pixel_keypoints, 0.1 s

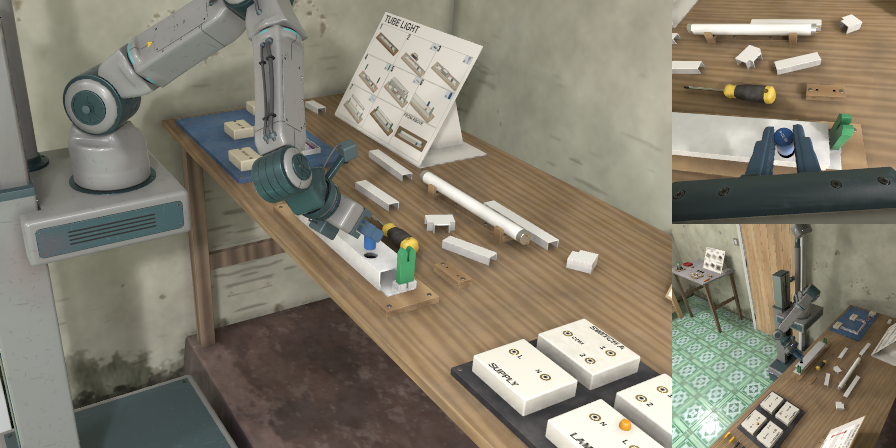R 56 12 1299, 61 37 70, 61 35 -71, 19. Base. Camera 1528, 1 -90 -44

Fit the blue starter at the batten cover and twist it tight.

R489471501529509496537516507 B500500500
